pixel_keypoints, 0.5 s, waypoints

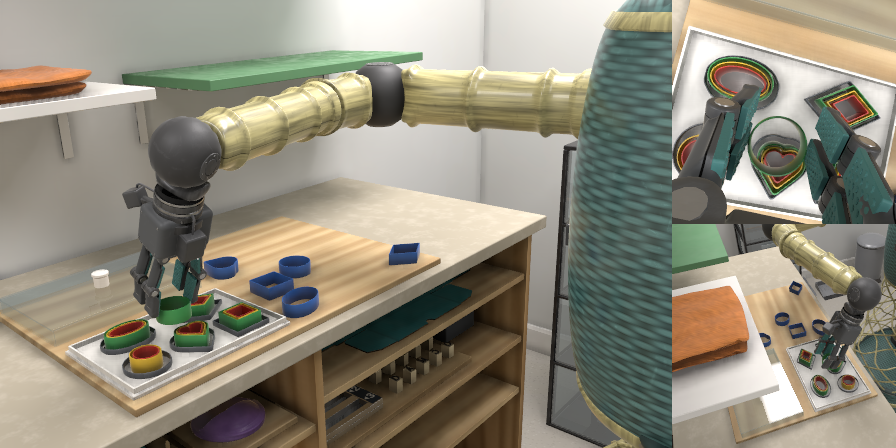R -240 94 952, -24 79 57, 71 -25 66, 49. Camera 469, -4 -95 -31

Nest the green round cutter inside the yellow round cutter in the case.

R308536426277651432322627432
